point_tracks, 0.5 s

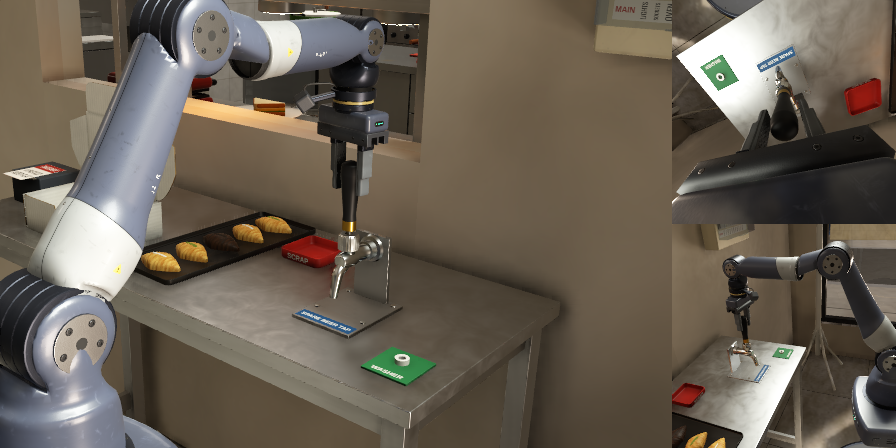R 23 -63 1260, -3 94 33, -69 -26 68, 42. Base. Camera 576, 3 -95 -33
0: (352.1, 107.7, 1.221)
1: (363.4, 187.5, 1.239)
2: (335.8, 178.7, 1.281)
base: (0.000, 0.000, 0.000)

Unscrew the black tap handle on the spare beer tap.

0: (352.6, 107.9, 1.221)
1: (343.1, 188.4, 1.232)
2: (355.7, 178.5, 1.288)
